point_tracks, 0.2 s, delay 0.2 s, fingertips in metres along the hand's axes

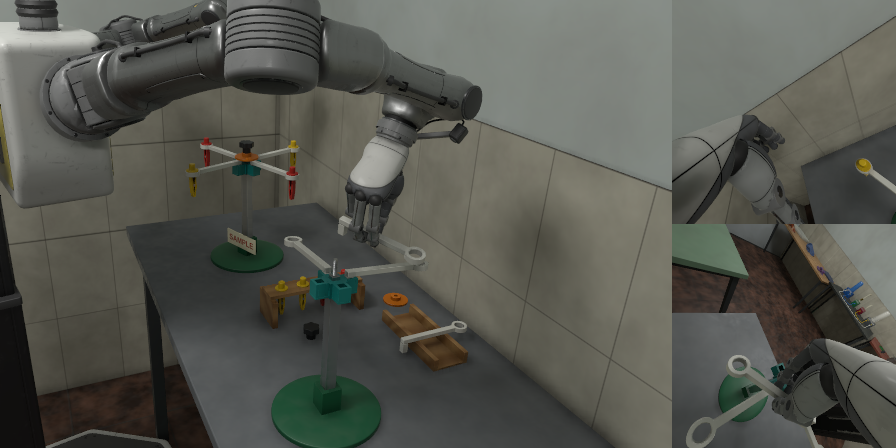R 59 14 960, -8 82 57, -55 44 -71, 7, tips 17 39 134, 26 62 135, 6 61 135, -11 47 60. L -177 -392 1613, -5 92 39, -80 19 -57, 104, tips 9 10 133, 25 -112 135, 7 -113 135, -11 -113 131. Base. Camera 705, 5 -92 -39
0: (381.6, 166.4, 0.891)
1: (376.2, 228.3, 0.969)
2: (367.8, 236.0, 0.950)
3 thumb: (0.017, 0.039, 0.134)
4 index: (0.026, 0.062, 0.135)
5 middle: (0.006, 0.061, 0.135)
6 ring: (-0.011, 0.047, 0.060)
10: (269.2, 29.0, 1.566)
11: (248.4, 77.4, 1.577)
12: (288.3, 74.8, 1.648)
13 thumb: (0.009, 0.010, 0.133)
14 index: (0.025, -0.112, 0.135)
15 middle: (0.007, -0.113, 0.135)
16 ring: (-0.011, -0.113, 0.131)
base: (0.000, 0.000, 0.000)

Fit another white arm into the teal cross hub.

0: (364.2, 183.8, 0.789)
1: (368.7, 248.8, 0.871)
2: (357.0, 253.9, 0.863)
3 thumb: (0.017, 0.060, 0.126)
4 index: (0.024, 0.051, 0.131)
5 middle: (0.006, 0.052, 0.131)
6 ring: (-0.011, 0.046, 0.060)
10: (269.3, 29.0, 1.566)
11: (248.4, 77.4, 1.577)
12: (288.3, 74.8, 1.648)
